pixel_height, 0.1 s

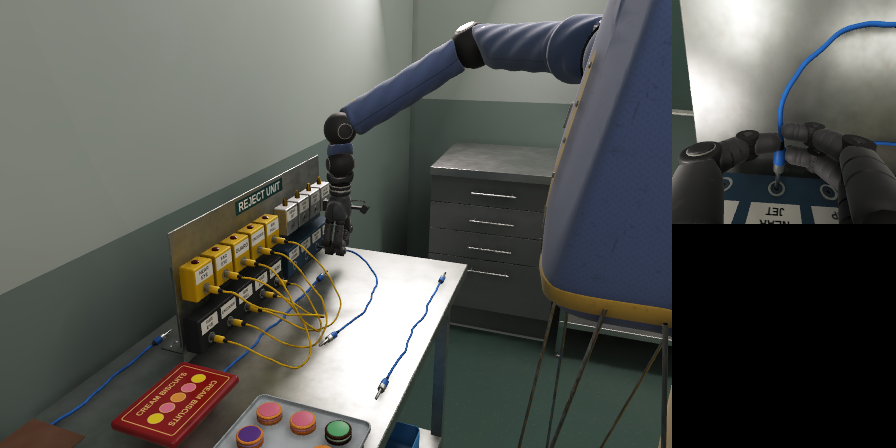R -3 641 1510, -3 100 1, -36 -1 -93, 2, tips 0 -16 158, 15 6 160, -15 12 160. Base. Camera 689, -1 35 94, 100 2 0

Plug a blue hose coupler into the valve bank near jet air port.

R336250048500500500498t500507496i500494497m500495497 B500500500
